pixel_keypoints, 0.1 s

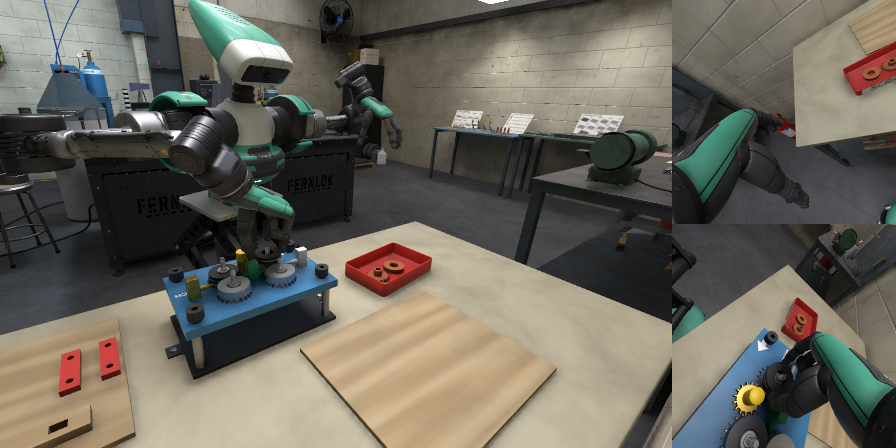R -123 48 586, -3 93 36, 76 -21 62, 27, tips 16 18 124, 15 76 125, 6 45 63, -10 43 56, -22 42 51. L 126 -249 1005, -2 93 36, -84 -21 50, 96, tips 15 12 123, 21 -106 124, 4 -106 125, -13 -107 122, -28 -104 102. Base. Camera 383, 3 -93 -36

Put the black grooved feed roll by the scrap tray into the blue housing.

R428443501423543509439536493t500518496i502482497m500500500r500499500l501499501 L543316500
